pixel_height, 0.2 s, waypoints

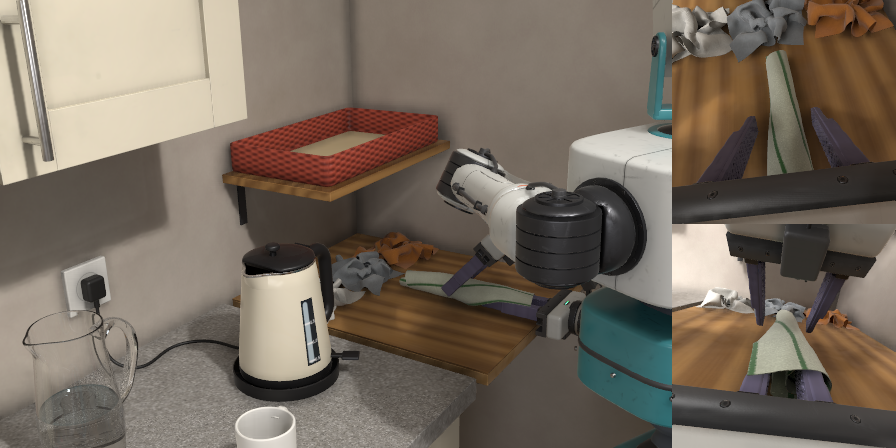R 284 653 1409, -80 1 60, 60 0 80, 25. L 225 633 1453, -53 75 40, 60 0 80, 73. Base. Camera 672, -1 33 95, 100 4 0

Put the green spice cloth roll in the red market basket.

R491297019500500500498 L459285028 B500500500
